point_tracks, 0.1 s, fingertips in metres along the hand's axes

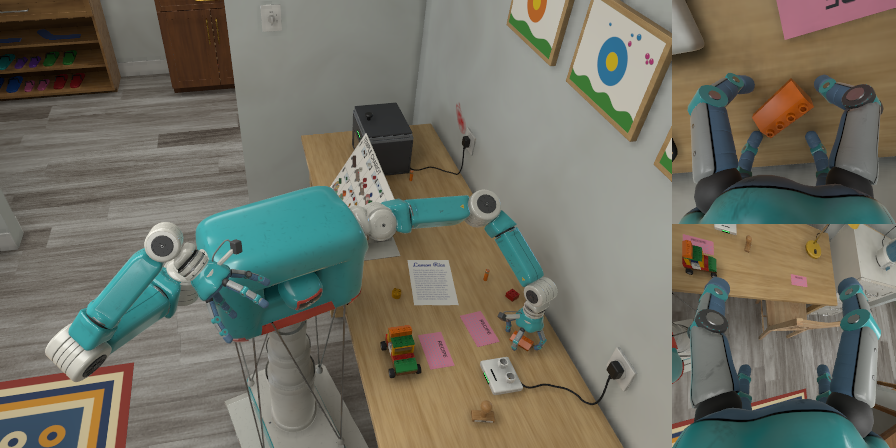R -182 174 1125, 71 65 28, -43 71 -56, 126, tips 0 -73 123, 72 0 123, 0 72 123, -72 0 123. L 578 353 1705, -2 75 66, -73 -46 50, 82, tips 0 48 123, 47 0 123, 0 -47 123, -47 0 123. Base. Camera 1412, 1 -75 -67
0: (200.7, 271.0, 1.092)
1: (264.1, 280.5, 1.166)
2: (226.6, 337.2, 1.084)
3 thumb: (0.000, -0.073, 0.123)
4 index: (0.072, 0.000, 0.123)
5 middle: (0.000, 0.072, 0.123)
6 ring: (-0.072, 0.000, 0.123)
10: (531.3, 312.1, 1.625)
11: (506.9, 327.9, 1.730)
12: (536.6, 346.4, 1.679)
13 thumb: (0.000, 0.048, 0.123)
14 index: (0.047, 0.000, 0.123)
15 middle: (0.000, -0.047, 0.123)
16 ring: (-0.047, 0.000, 0.123)
base: (0.000, 0.000, 0.000)

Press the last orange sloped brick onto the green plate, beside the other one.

0: (200.6, 270.9, 1.092)
1: (264.0, 280.4, 1.166)
2: (226.5, 337.1, 1.085)
10: (531.3, 312.0, 1.625)
11: (507.7, 328.3, 1.729)
12: (535.8, 345.7, 1.680)
13 thumb: (0.000, 0.044, 0.123)
14 index: (0.042, 0.000, 0.123)
15 middle: (0.000, -0.043, 0.123)
16 ring: (-0.043, 0.000, 0.123)
